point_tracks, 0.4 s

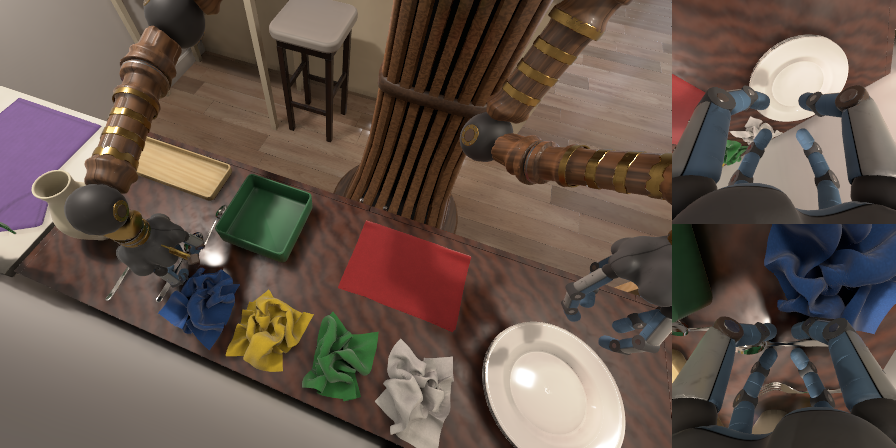R -377 91 761, 1 40 92, -91 37 -16, 35, tips 0 -27 179, 27 0 179, 0 27 179, -27 0 179. L 460 166 552, -15 74 66, 97 24 -4, 60, tips 0 40 179, 39 0 179, 0 -39 179, -40 0 179. Base. Camera 745, 2 -47 -88
0: (152.0, 243.6, 0.652)
1: (190.1, 256.1, 0.766)
2: (167.4, 265.0, 0.757)
3: (0.000, -0.027, 0.179)
4: (0.027, 0.000, 0.179)
5: (0.000, 0.027, 0.179)
6: (-0.027, 0.000, 0.179)
10: (654.3, 274.6, 0.473)
11: (621.0, 323.5, 0.551)
12: (575.3, 312.2, 0.554)
13: (0.000, 0.040, 0.179)
14: (0.039, 0.000, 0.179)
15: (0.000, -0.039, 0.179)
16: (-0.040, 0.000, 0.179)
base: (0.000, 0.000, 0.000)

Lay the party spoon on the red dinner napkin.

0: (151.9, 243.5, 0.651)
1: (187.0, 257.3, 0.765)
2: (170.4, 263.8, 0.758)
3: (0.000, -0.019, 0.179)
4: (0.019, 0.000, 0.179)
5: (0.000, 0.019, 0.179)
6: (-0.019, 0.000, 0.179)
10: (654.3, 274.6, 0.473)
11: (621.1, 323.6, 0.551)
12: (575.2, 312.2, 0.554)
13: (0.000, 0.040, 0.178)
14: (0.040, 0.000, 0.179)
15: (0.000, -0.040, 0.179)
